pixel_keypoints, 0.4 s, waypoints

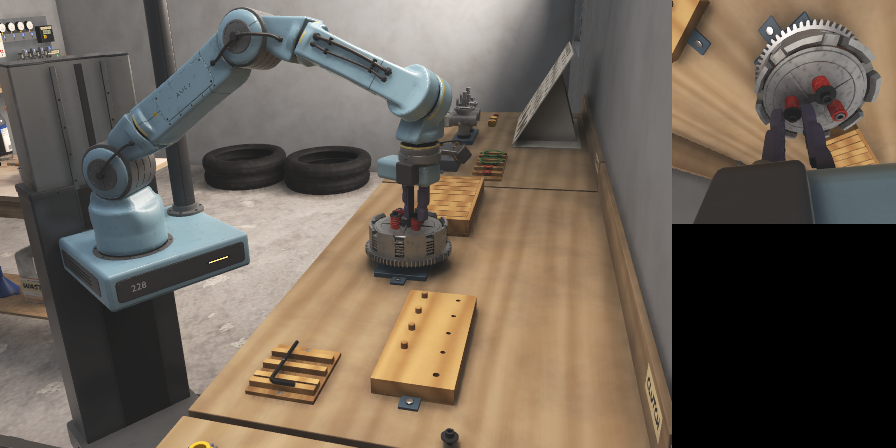R 141 -19 1042, 5 94 35, -71 -21 68, 18. Base. Camera 460, -5 -93 -35

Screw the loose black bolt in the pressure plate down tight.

R579378498581485501578479495 B500500500
